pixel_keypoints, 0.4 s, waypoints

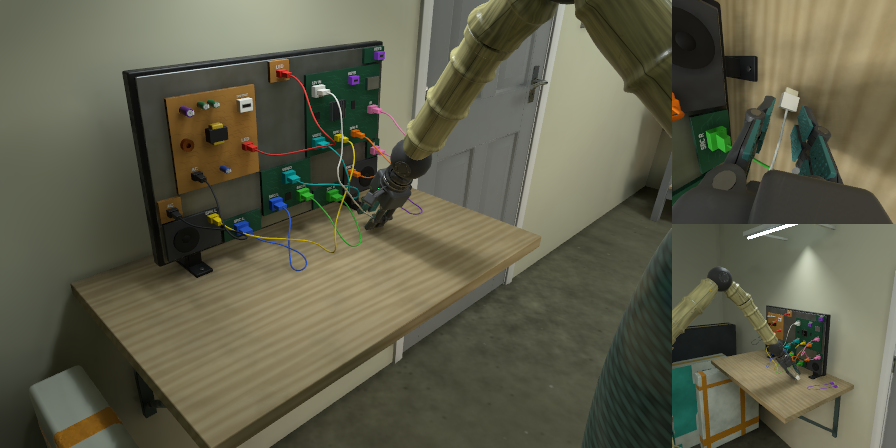R 89 -22 1275, -30 50 81, 38 84 -38, 34. Camera 589, 1 -89 -45

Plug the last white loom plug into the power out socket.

R554448503
